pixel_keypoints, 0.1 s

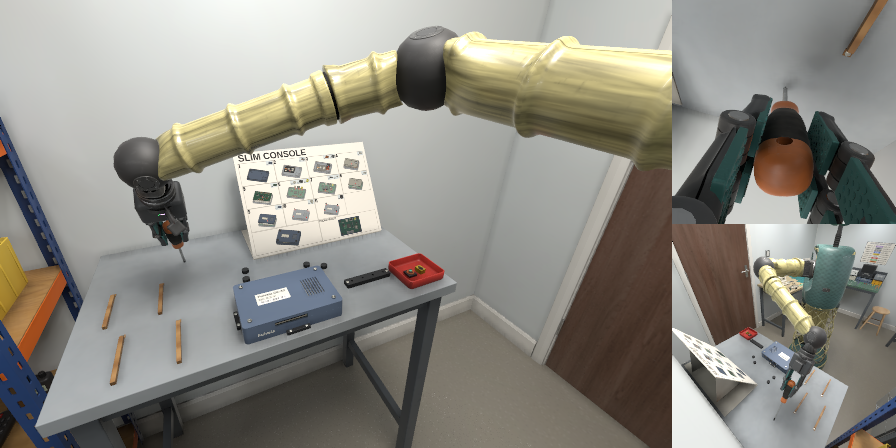R -372 16 702, -25 50 83, -91 19 -38, 30. Base. Camera 472, 1 -90 -44

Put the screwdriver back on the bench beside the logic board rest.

R326470497348512494328517498
